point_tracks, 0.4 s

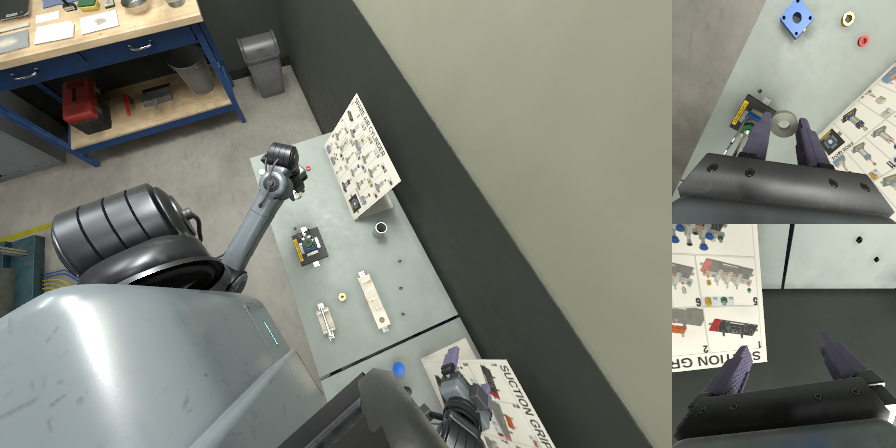R 342 378 579, 56 -17 81, -60 -76 25, 94. L -142 -111 797, 0 32 95, 70 -68 23, 36. Base. Head 53 71. Camera 944, 0 -32 -95
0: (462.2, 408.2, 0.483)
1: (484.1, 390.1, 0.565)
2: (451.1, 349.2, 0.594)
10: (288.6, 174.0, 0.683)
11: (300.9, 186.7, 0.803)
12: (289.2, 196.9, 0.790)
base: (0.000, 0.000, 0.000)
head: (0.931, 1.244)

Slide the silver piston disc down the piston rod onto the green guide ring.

0: (462.1, 408.1, 0.483)
1: (484.0, 390.0, 0.565)
2: (451.0, 349.2, 0.594)
10: (292.7, 203.3, 0.641)
11: (305.4, 214.4, 0.759)
12: (292.9, 220.8, 0.752)
